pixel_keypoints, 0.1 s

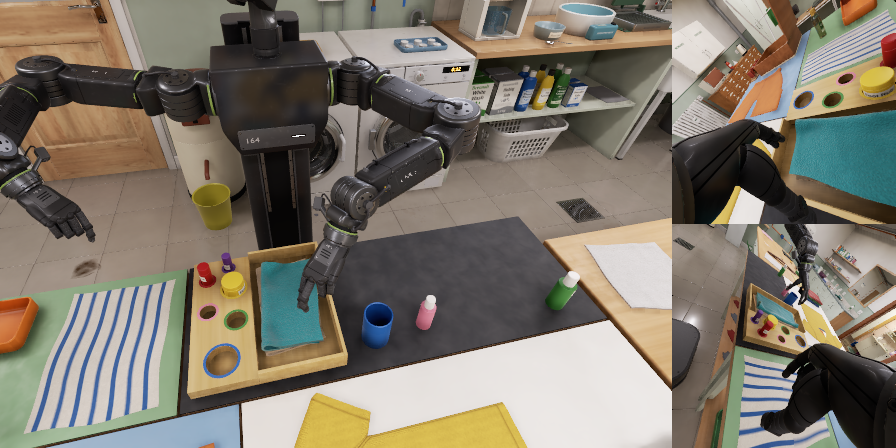R -529 19 758, -1 73 69, 93 26 -26, 33, tips 13 8 104, 13 70 105, 6 37 62, -8 34 55, -18 33 50. L -35 129 734, -1 73 68, 58 -55 60, 81, tips 13 10 103, 20 -88 105, 6 -88 106, -8 -34 55, -17 -33 50. Base. Camera 715, 2 -73 -69

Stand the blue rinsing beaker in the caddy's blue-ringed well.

R214443500236508499253517501t500499500i500500500m500500500l500500500 L515548479523583483502636480t500500500i500500501m500500500l500500500 B500500500
